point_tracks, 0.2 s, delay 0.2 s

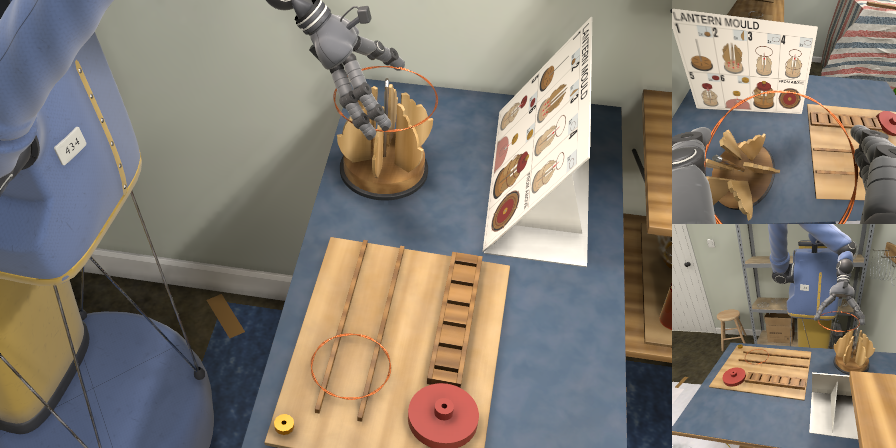R 91 -231 1747, 68 64 36, -23 65 -72, 152, tips 0 -102 170, 15 95 174, -15 102 171. Base. Camera 1353, -1 -70 -71
0: (340.8, 45.9, 1.704)
1: (395.5, 67.5, 1.809)
2: (376.4, 121.4, 1.685)
3: (0.000, -0.102, 0.170)
4: (0.015, 0.095, 0.174)
5: (-0.015, 0.102, 0.171)
base: (0.000, 0.000, 0.000)

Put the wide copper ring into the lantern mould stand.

0: (342.5, 36.7, 1.761)
1: (388.7, 52.6, 1.879)
2: (387.0, 105.1, 1.752)
3: (0.000, -0.096, 0.173)
5: (-0.015, 0.093, 0.175)
